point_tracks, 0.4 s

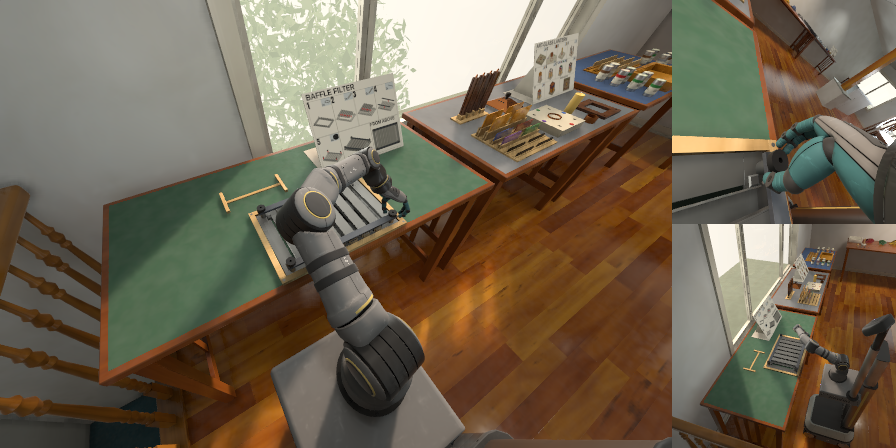R 186 -40 822, 0 65 76, 97 19 -16, 36, tips 12 15 104, 20 63 105, 6 64 106. Base. Camera 651, 0 -65 -76
0: (399.0, 182.5, 0.731)
1: (383.4, 209.4, 0.827)
2: (400.4, 212.4, 0.818)
3: (0.012, 0.015, 0.104)
4: (0.020, 0.063, 0.105)
5: (0.006, 0.064, 0.106)
base: (0.000, 0.000, 0.000)

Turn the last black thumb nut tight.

0: (398.7, 182.5, 0.732)
1: (385.3, 214.5, 0.812)
2: (397.9, 207.5, 0.833)
3: (0.011, 0.015, 0.104)
4: (0.020, 0.064, 0.105)
